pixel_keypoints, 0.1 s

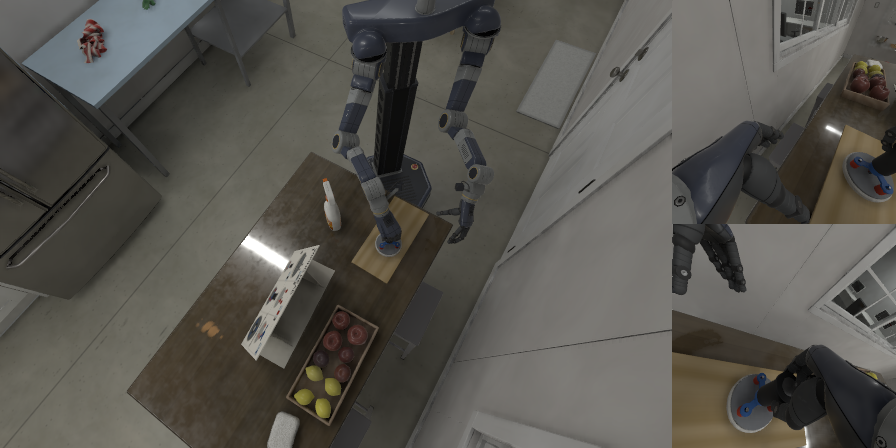R 212 40 1381, 5 40 92, 53 77 -36, 16, tips 14 25 124, 16 69 125, 6 44 70, -10 40 62, -21 40 56. L 421 12 1374, -56 40 73, -31 -91 26, 96, tips 15 12 123, 21 -106 124, 4 -106 125, -13 -107 122, -28 -104 102. Base. Camera 1425, -6 -39 -92

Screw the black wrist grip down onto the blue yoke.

R556497507553512505554519508t505532488i505467486m500500497r500500497l501500498 L633484500602483500613524500t500500500i500500500m500500500r500500500 B500500500
